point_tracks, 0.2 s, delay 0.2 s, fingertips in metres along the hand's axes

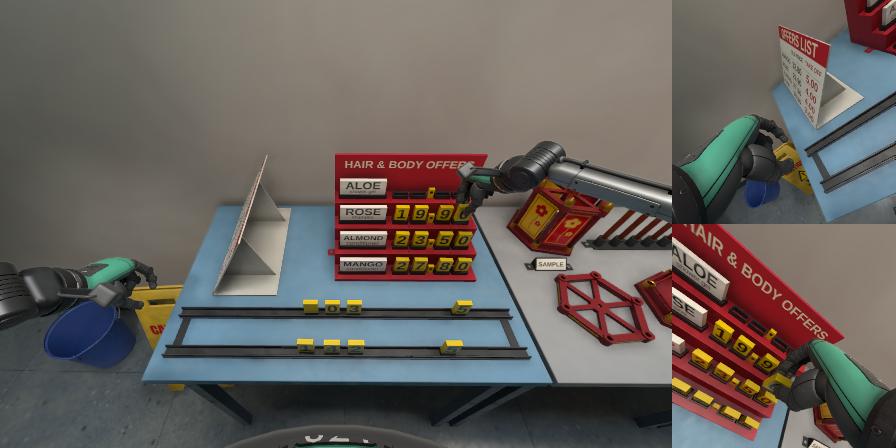R 313 -39 664, 0 68 73, -1 -73 68, 7, tips 15 35 124, 24 56 126, 6 58 125, -10 41 57, -22 42 51. L -378 146 530, 0 70 72, 0 72 -70, 5, tips 15 -39 124, 21 -82 125, 6 -37 72, -10 -40 66, -22 -39 60. Base. Head 0 46. Camera 668, 0 -69 -72
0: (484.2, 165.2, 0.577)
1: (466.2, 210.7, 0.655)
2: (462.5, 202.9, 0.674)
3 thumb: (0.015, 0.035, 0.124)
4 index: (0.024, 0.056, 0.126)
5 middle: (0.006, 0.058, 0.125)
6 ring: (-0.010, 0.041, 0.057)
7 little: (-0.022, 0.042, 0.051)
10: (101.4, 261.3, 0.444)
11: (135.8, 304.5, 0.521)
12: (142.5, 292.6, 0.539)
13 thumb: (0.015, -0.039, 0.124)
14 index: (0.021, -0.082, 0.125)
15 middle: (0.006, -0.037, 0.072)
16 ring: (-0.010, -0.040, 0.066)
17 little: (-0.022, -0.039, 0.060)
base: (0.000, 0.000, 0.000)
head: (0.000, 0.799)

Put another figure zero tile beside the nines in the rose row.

0: (489.2, 155.5, 0.619)
1: (470.9, 197.9, 0.701)
2: (468.3, 192.7, 0.715)
3 thumb: (0.017, 0.045, 0.121)
4 index: (0.023, 0.050, 0.123)
5 middle: (0.006, 0.055, 0.124)
6 ring: (-0.010, 0.043, 0.056)
7 little: (-0.021, 0.041, 0.052)
10: (101.4, 261.3, 0.444)
11: (135.9, 304.4, 0.521)
12: (142.4, 292.7, 0.539)
14 index: (0.021, -0.082, 0.126)
16 ring: (-0.010, -0.041, 0.065)
17 little: (-0.021, -0.039, 0.060)
